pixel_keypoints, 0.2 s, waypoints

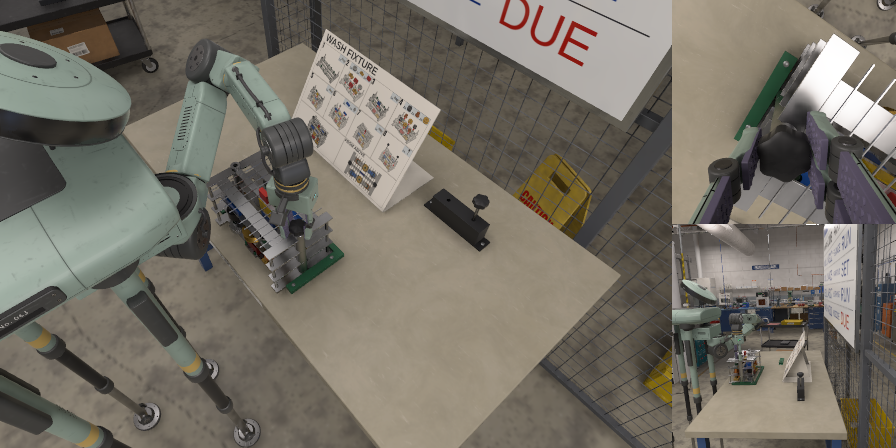R -80 9 954, 0 58 81, -95 -26 19, 34. Base. Camera 958, 0 -58 -81

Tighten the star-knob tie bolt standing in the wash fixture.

R456450499465517492457493507 B500500500
